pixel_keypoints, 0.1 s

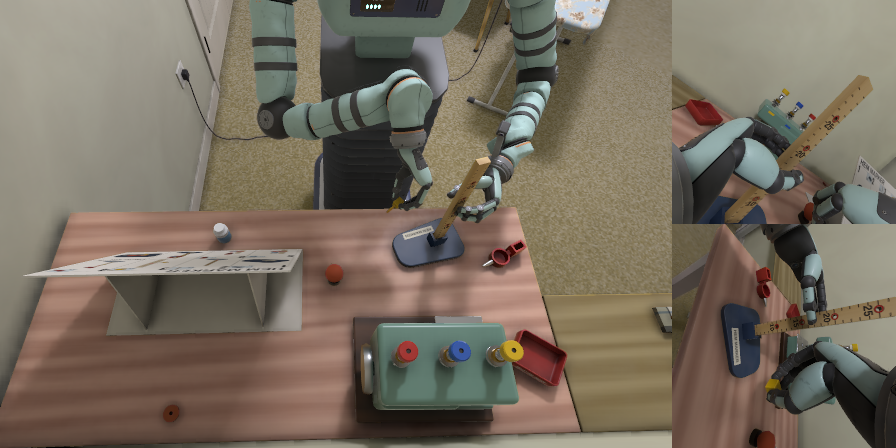R 132 -48 736, -38 68 63, 69 66 -29, 9, tips 13 27 104, 20 49 105, 5 49 105. L 232 -41 691, -95 26 -15, -30 -85 44, 24, tips 13 -21 104, 20 -58 106, 5 -58 105. Base. Camera 757, 1 -46 -89

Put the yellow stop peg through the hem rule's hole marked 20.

R602373479567448476576455480t502523490i497488495m499489494 L674444500614451502626483498t500500500i500499500m500500500 B500500500
